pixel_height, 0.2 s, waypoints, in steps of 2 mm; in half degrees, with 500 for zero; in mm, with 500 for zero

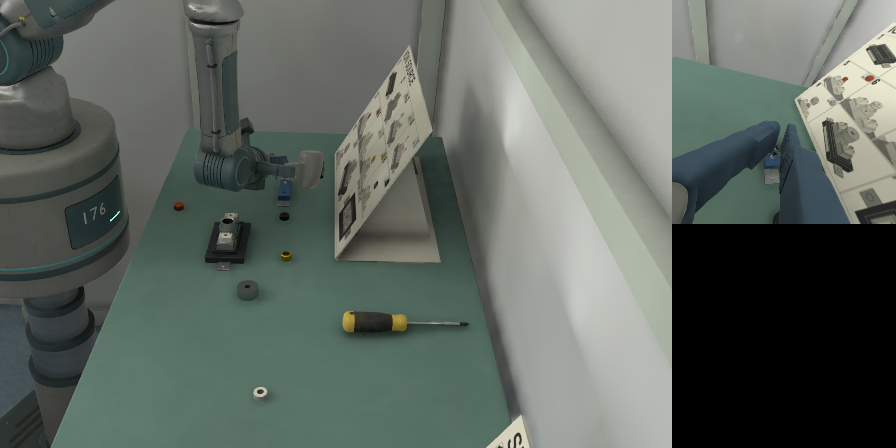R -93 694 1325, 33 41 85, 94 -7 -33, 7. Camera 1601, 1 53 85, 100 -3 0

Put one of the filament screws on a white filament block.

R264169458501498500493
